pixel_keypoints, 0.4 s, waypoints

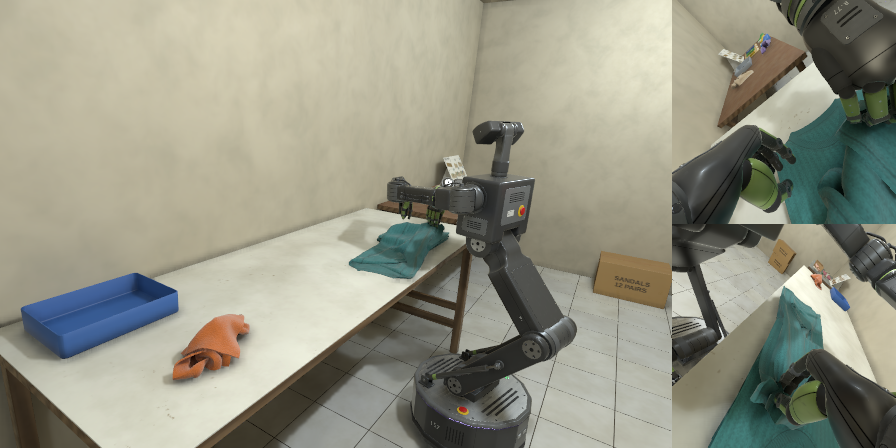R 524 2 2131, -7 96 26, -60 17 -79, 2, tips 16 42 122, 20 60 126, 4 57 125, -13 53 123, -28 53 109. L 375 -39 2205, -4 96 29, -53 22 -82, 17, tips 9 -30 122, 27 -60 127, 2 -62 125, -13 -62 122, -27 -62 110. Base. Camera 1438, 5 -96 -27

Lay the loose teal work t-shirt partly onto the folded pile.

R602465500600498498599500502t503527486i500479491m500490495r500498499l500500500 L570455492566490487571486496t503509501i496488498m502490500r501490500l499488500 B500500500
